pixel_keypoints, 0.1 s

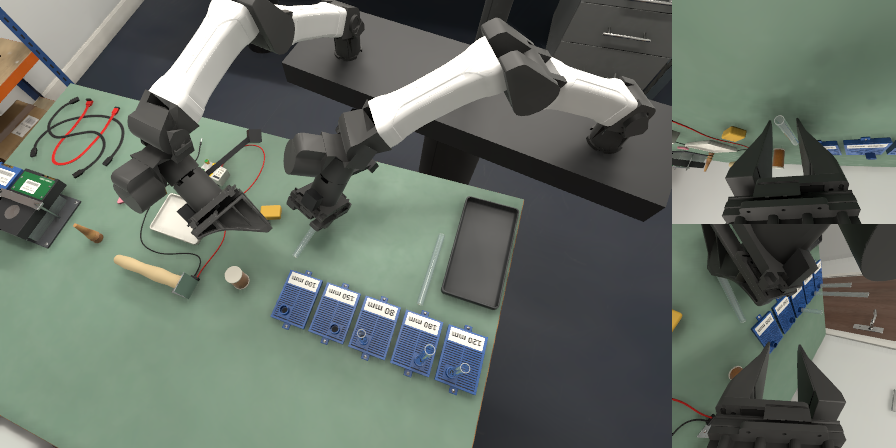R -126 0 670, 61 74 28, 24 16 -96, 37. L -31 -11 800, -37 66 66, 72 65 -24, 33. Camera 731, -10 -42 -90

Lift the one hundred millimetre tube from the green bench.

L505429501493503500475479500
